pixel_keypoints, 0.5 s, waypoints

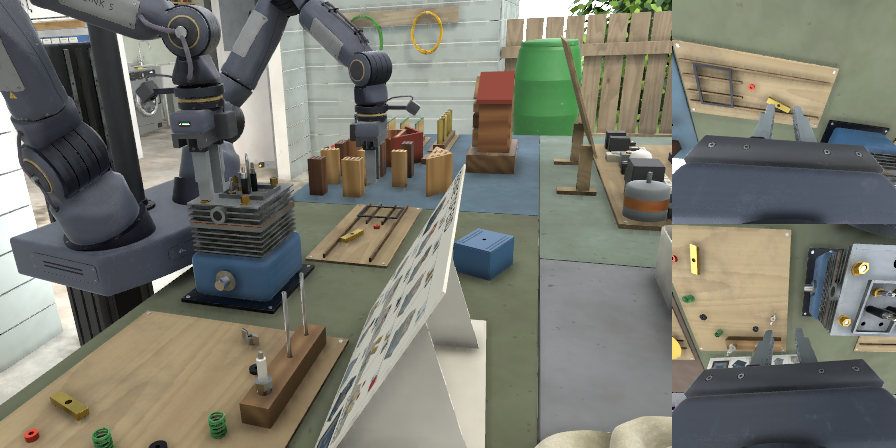R -187 -55 827, 5 94 35, 22 -35 91, 30. L 81 -106 1186, 5 94 34, -26 34 -90, 26. Base. Camera 462, -5 -94 -34

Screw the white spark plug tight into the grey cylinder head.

R386420324401568326392545339 L534343500 B500500500
